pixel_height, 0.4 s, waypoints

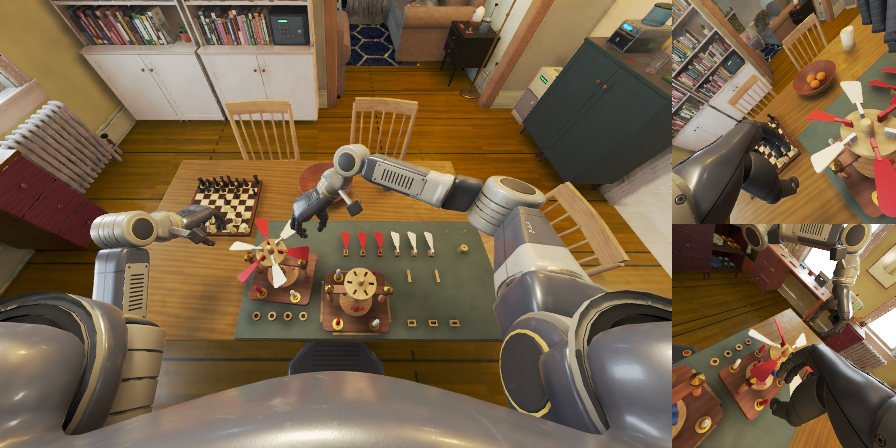R -67 546 320, 0 100 -5, -96 -1 -28, 29, tips 15 24 124, 24 69 126, 6 69 125, -10 40 66, -22 39 60. L -340 554 311, 0 100 0, -18 0 -98, 36, tips 15 -21 125, 24 -72 126, 6 -72 125, -10 -40 66, -21 -39 60. Base. Head 0 58. Camera 872, 0 85 53, 100 0 0

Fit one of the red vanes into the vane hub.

R334237203502516501501t500500500i500501500m500499500r500500500l500500500 L215233318500500500501t500500500i500500500m500500500l499500500 B500500500
